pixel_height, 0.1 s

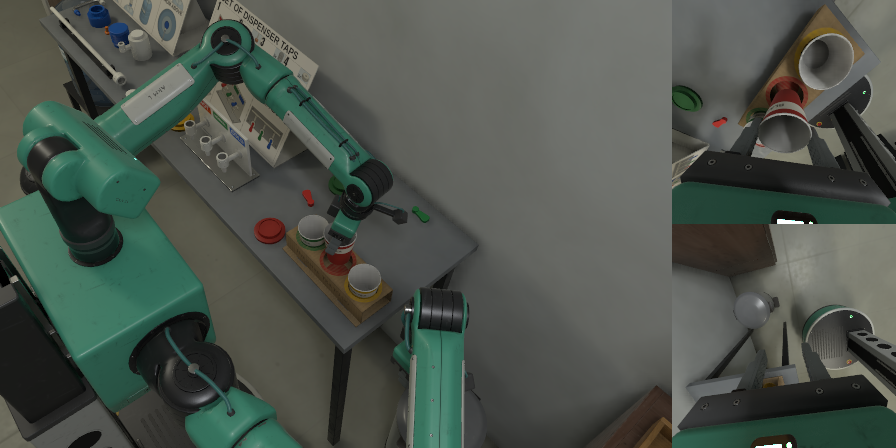R 182 989 439, 0 100 1, -78 1 -62, 51. L 45 1045 768, -24 97 11, -38 1 -93, 65. Base. Camera 1189, 3 79 61, 100 -4 0

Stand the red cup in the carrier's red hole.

R417369200500500500500 L336238135500500500498 B500500500
